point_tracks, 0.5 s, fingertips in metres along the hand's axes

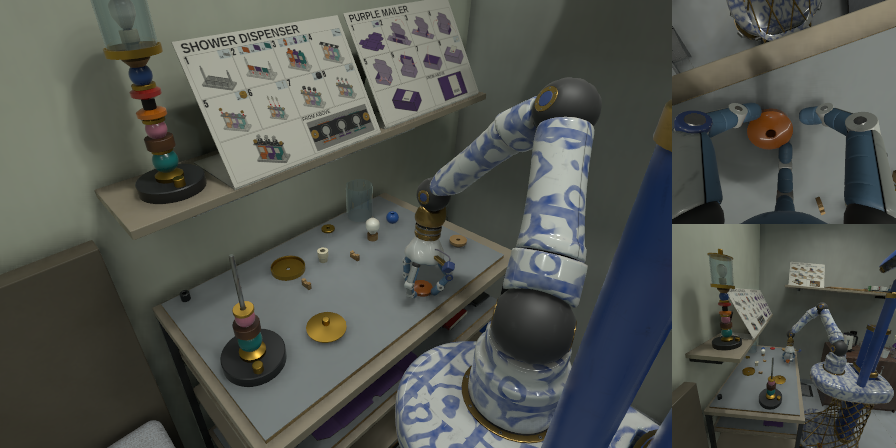R 203 162 1042, -5 91 42, -99 -9 8, 51, tips 0 -37 141, 24 14 139, -30 20 141. Base. Camera 734, -5 -84 -54
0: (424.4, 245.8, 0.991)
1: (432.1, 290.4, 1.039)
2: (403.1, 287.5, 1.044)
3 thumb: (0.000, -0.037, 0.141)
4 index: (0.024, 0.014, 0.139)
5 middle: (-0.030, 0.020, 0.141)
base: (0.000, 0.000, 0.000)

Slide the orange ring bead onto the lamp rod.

0: (412.9, 236.2, 0.961)
1: (418.3, 282.4, 1.009)
2: (394.7, 280.0, 1.013)
3 thumb: (0.000, -0.031, 0.140)
4 index: (0.023, 0.013, 0.138)
5 middle: (-0.025, 0.012, 0.139)
